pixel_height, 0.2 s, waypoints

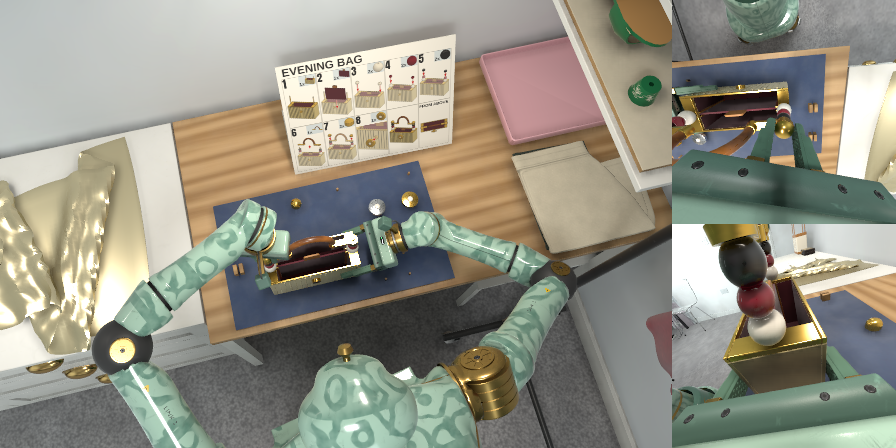R 16 1312 355, -92 32 -22, -23 0 97, 80. L -144 1174 316, 0 100 -1, -100 0 7, 25. Base. Camera 1386, 0 95 31, 100 0 0

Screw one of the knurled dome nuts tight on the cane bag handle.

R341255074499499499491 L265256212500500500506 B500500500
